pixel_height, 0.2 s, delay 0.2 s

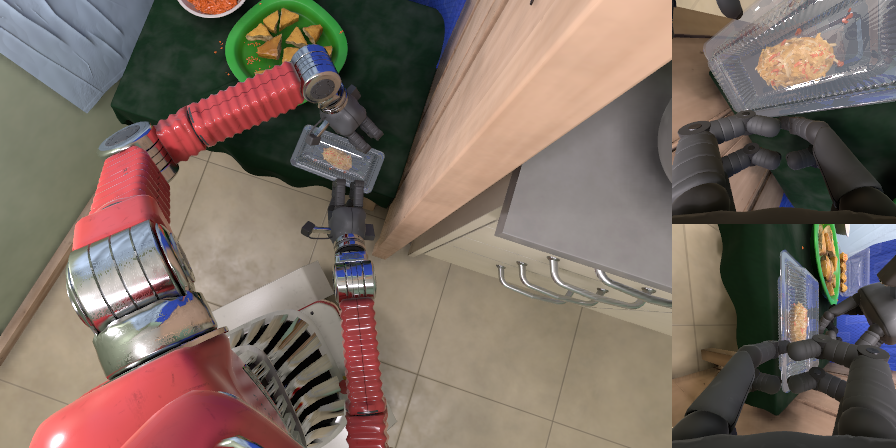R 3 967 215, -9 54 84, 20 -82 54, 0, tips 1 1 146, 18 11 108, -18 11 108, -18 -11 108. L 41 971 326, 35 92 -17, -66 37 65, 0, tips 0 0 147, 18 -11 108, -18 -11 108, -18 11 108. Camera 1001, -1 99 14, 100 1 0

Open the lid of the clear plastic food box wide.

R341184034t499499500i500500500m500500500r500500500 L358136030t500500500i500500500m500500500r500500500
